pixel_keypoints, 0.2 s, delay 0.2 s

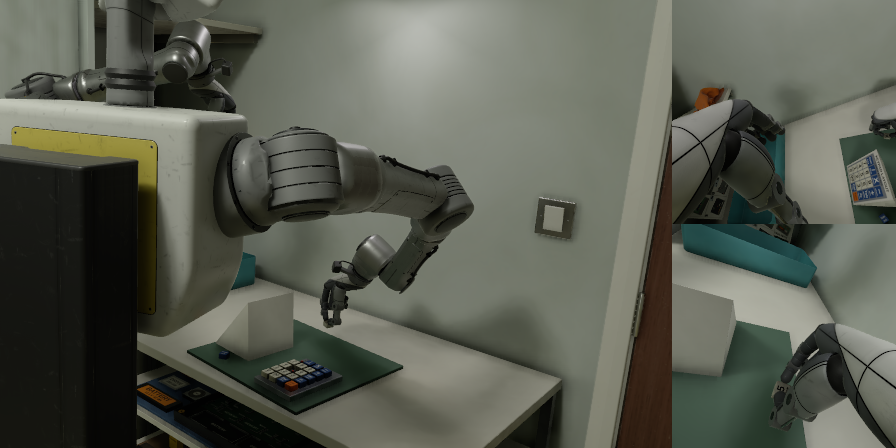R -19 241 1549, -25 96 12, -40 -21 89, 4, tips 17 36 123, 19 66 124, 7 48 70, -11 45 63. L -260 -181 1408, -7 98 20, -32 17 -93, 104, tips 9 10 133, 25 -112 135, 6 -113 135, -11 -113 131. Base. Camera 621, 7 -98 -20

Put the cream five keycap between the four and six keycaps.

R498562472494637469489635459t501506498i501495498m500500500r500500500 L385297500370380500397376500 B500500500
